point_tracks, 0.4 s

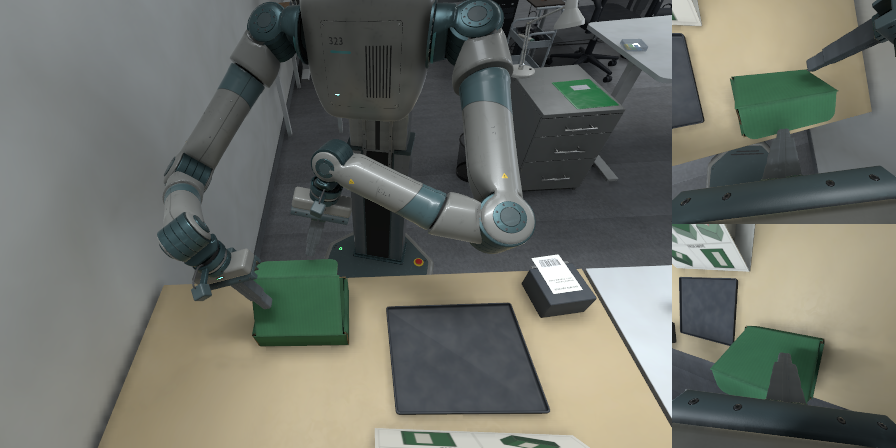R -164 181 780, 42 61 67, -91 26 33, 0. L -63 63 839, -22 73 64, -98 -19 -12, 0. Base. Camera 883, -9 -66 -74
0: (232.0, 274.7, 0.699)
1: (268.1, 300.0, 0.777)
2: (260.9, 301.6, 0.783)
10: (318.8, 212.0, 0.762)
11: (305.8, 247.6, 0.838)
12: (313.7, 249.0, 0.840)
base: (0.000, 0.000, 0.000)

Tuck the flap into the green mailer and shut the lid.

0: (240.9, 274.6, 0.698)
1: (276.3, 299.9, 0.775)
2: (269.0, 301.5, 0.782)
10: (309.7, 212.4, 0.765)
11: (297.2, 247.8, 0.840)
12: (305.1, 249.3, 0.843)
